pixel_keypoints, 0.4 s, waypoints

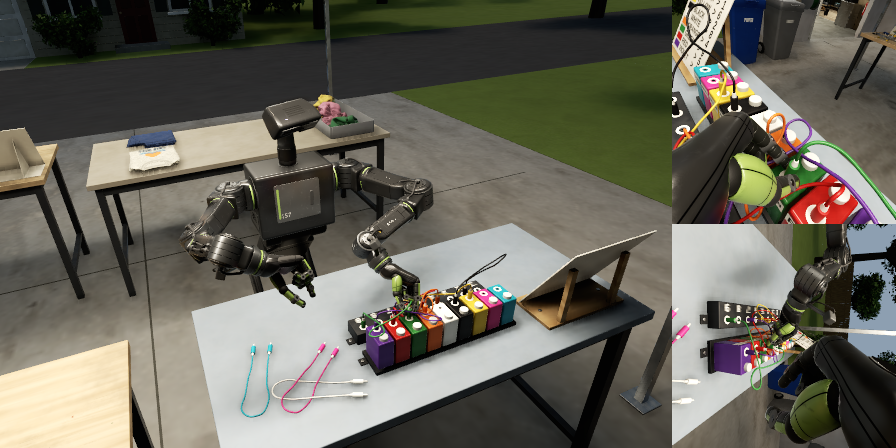R -70 173 1066, 62 78 2, 52 -44 73, 13, tips 15 27 124, 15 66 125, 7 43 74, -10 40 66, -21 39 60. L 198 236 1230, 5 95 -30, -100 5 -2, 0, tips 16 -37 125, 16 -58 126, 7 -45 63, -10 -43 56, -22 -41 51. Base. Camera 935, -4 -87 -49

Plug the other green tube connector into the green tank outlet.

R438548500t500500500i499501500m500500499r500500500l500500500 L567566502568631502575630502t500483494i503518494m500500500r500500500l500500500 B500500500
